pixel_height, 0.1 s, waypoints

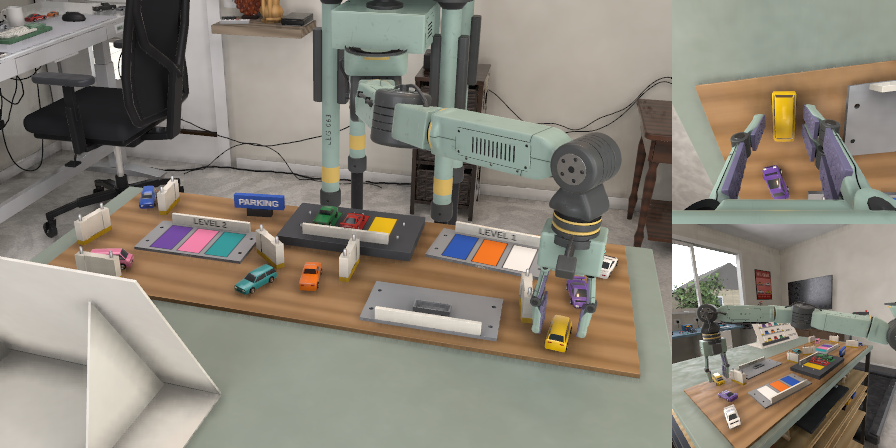R 323 605 898, 0 100 0, -92 0 40, 48. Base. Camera 646, 0 45 90, 100 1 0

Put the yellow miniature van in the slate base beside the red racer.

R559325031500500500476 B500500500
